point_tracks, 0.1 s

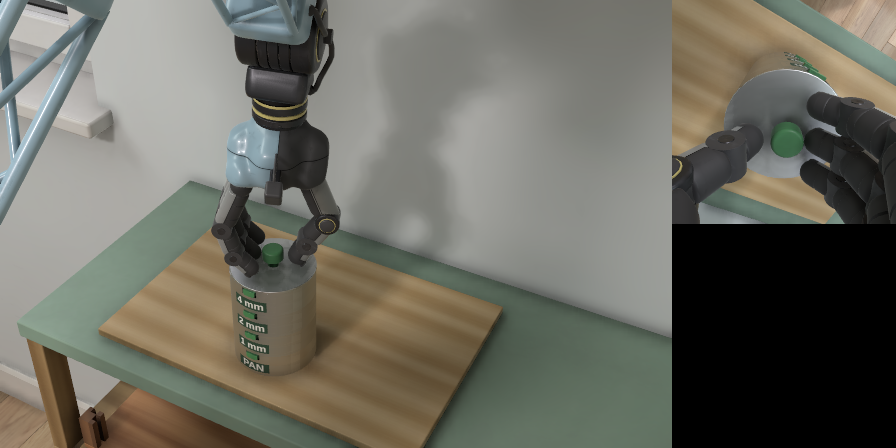R -73 27 1062, -7 81 58, -100 -8 0, 32, tips 0 -29 176, 30 25 178, 0 26 178, -30 25 178. Camera 826, 2 -81 -59
0: (276.9, 160.1, 0.992)
1: (295.5, 247.0, 1.062)
2: (252.5, 243.3, 1.062)
3: (0.000, -0.029, 0.176)
4: (0.030, 0.025, 0.178)
5: (0.000, 0.026, 0.178)
6: (-0.030, 0.025, 0.178)

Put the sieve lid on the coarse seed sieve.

0: (276.8, 158.6, 0.991)
1: (296.7, 245.8, 1.061)
2: (251.2, 241.9, 1.061)
3: (0.000, -0.031, 0.176)
4: (0.030, 0.028, 0.178)
5: (0.000, 0.028, 0.178)
6: (-0.030, 0.028, 0.179)
